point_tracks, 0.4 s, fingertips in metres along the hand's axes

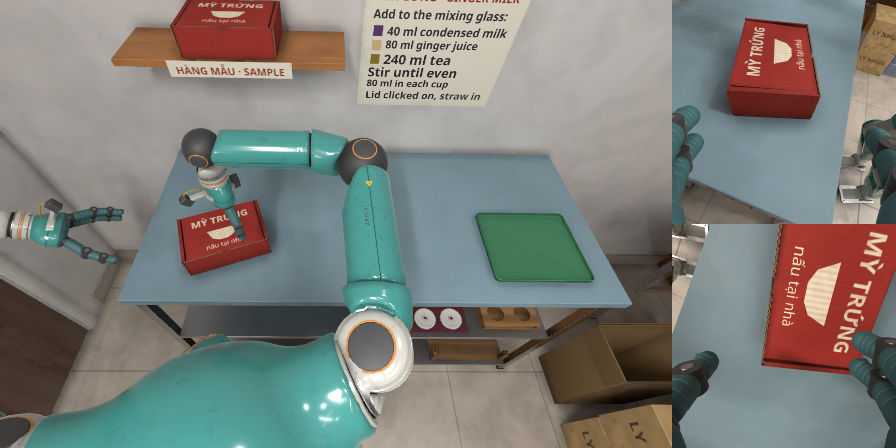R -257 -15 816, -4 54 84, -54 -72 44, 101, tips 0 -60 146, 12 59 146, -12 59 146. L -536 28 800, 79 15 59, 32 73 -61, 126, tips 0 72 146, 12 -71 147, -12 -71 147. Base. Camera 833, 2 -60 -80
0: (217.5, 185.9, 0.715)
1: (240.6, 234.9, 0.790)
2: (220.6, 199.8, 0.842)
3 thumb: (0.000, -0.060, 0.146)
4 index: (0.012, 0.059, 0.146)
5 middle: (-0.012, 0.059, 0.146)
10: (47.5, 227.6, 0.729)
11: (109.6, 258.8, 0.756)
12: (115.0, 213.2, 0.844)
13 thumb: (0.000, 0.072, 0.146)
14 index: (0.012, -0.071, 0.147)
15 middle: (-0.012, -0.071, 0.147)
base: (0.000, 0.000, 0.000)

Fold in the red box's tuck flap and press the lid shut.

0: (248.4, 172.1, 0.695)
1: (272.2, 216.3, 0.789)
2: (239.7, 183.5, 0.818)
4 index: (0.012, 0.060, 0.146)
5 middle: (-0.012, 0.059, 0.147)
10: (26.5, 226.3, 0.685)
11: (94.9, 260.5, 0.726)
12: (97.9, 211.5, 0.807)
13 thumb: (0.000, 0.071, 0.146)
